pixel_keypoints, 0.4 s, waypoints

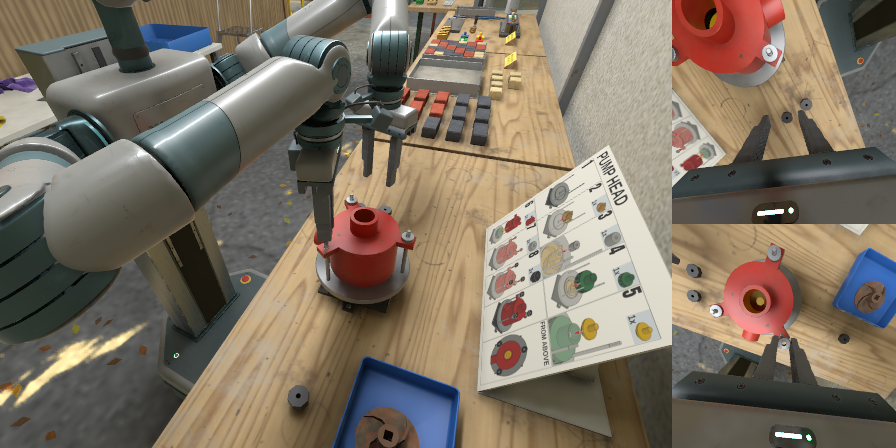R -18 7 578, 2 75 66, -12 66 -74, 21. L 99 -112 770, 2 75 66, -77 -41 49, 52. Base. Camera 586, -2 -75 -67

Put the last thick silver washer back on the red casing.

R485417513490499498488510526 L554394615536450597562462610 B500500500
